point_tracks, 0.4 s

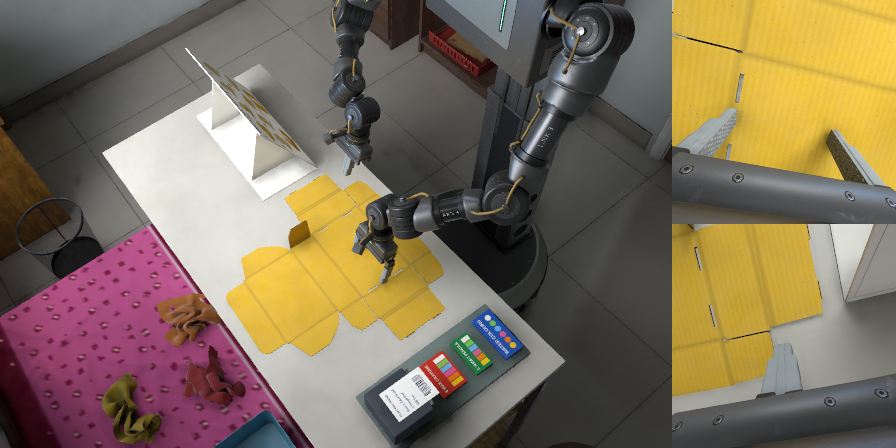R 32 -154 1854, -18 68 71, -57 -66 49, 0. L 92 105 1719, -13 65 75, -57 -67 48, 110. Base. Camera 1522, -7 -54 -84
0: (354.6, 137.5, 1.768)
1: (348.0, 171.8, 1.849)
2: (344.0, 167.5, 1.858)
10: (377.6, 233.7, 1.629)
11: (355.3, 245.8, 1.750)
12: (384.0, 279.6, 1.688)
base: (0.000, 0.000, 0.000)

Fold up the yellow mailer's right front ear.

0: (354.6, 138.0, 1.772)
1: (348.0, 172.2, 1.853)
2: (344.1, 167.8, 1.863)
10: (378.0, 235.4, 1.635)
11: (355.8, 247.0, 1.756)
12: (384.5, 281.0, 1.693)
